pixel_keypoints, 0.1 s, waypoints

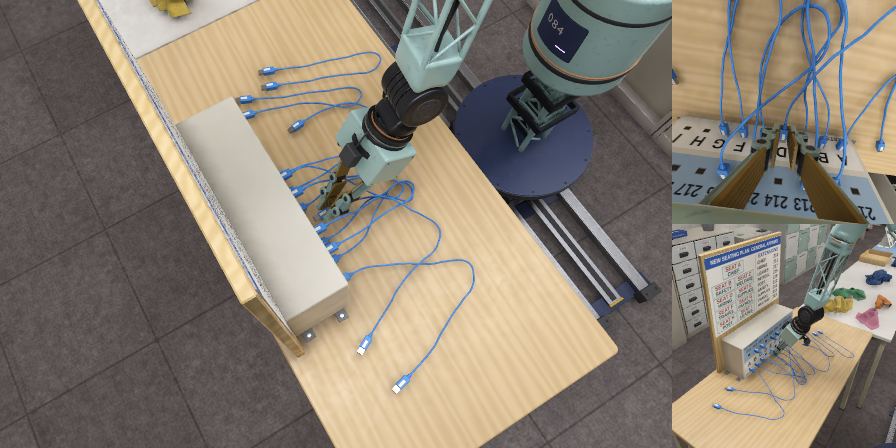R -12 -37 1078, -41 52 75, 51 81 -29, 15. Camera 1093, -2 -33 -94

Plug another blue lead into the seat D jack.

R510433517484477513490489517
